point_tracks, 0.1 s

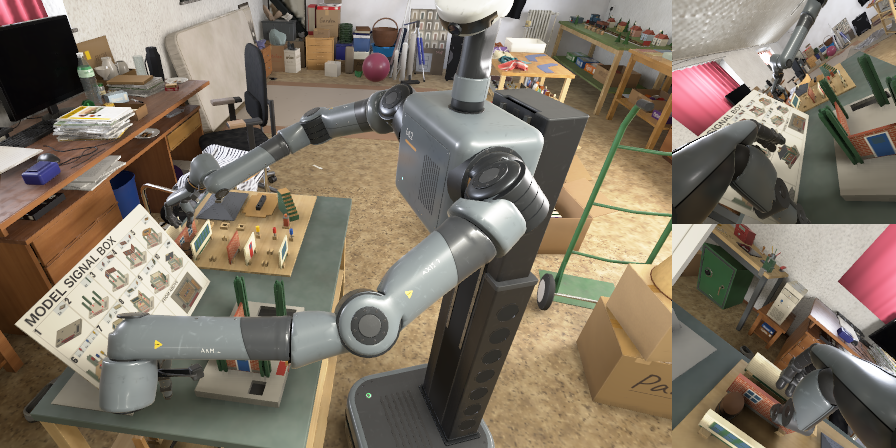R -488 -2 1272, -2 83 56, -99 -8 9, 20, tips 17 28 123, 25 65 125, 6 65 125, -13 41 66. L -338 274 786, -10 65 75, 34 73 -59, 96, tips 17 13 122, 29 -106 123, 6 -107 125, -18 -107 121. Base. Camera 829, 1 -82 -57
0: (173.9, 189.5, 1.204)
1: (187.9, 222.8, 1.270)
2: (175.8, 221.8, 1.274)
3: (0.017, 0.028, 0.123)
4: (0.025, 0.065, 0.125)
5: (0.006, 0.065, 0.125)
6: (-0.013, 0.041, 0.066)
10: (148.4, 335.4, 0.695)
11: (166.2, 390.9, 0.752)
12: (160.9, 335.5, 0.820)
13: (0.017, 0.013, 0.122)
14: (0.029, -0.106, 0.123)
15: (0.006, -0.107, 0.125)
16: (-0.018, -0.107, 0.121)
base: (0.000, 0.000, 0.000)

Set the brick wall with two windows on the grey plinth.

0: (174.2, 192.8, 1.210)
1: (188.0, 225.8, 1.276)
2: (176.1, 224.8, 1.280)
10: (148.4, 335.5, 0.695)
11: (166.2, 391.0, 0.752)
12: (160.9, 335.6, 0.820)
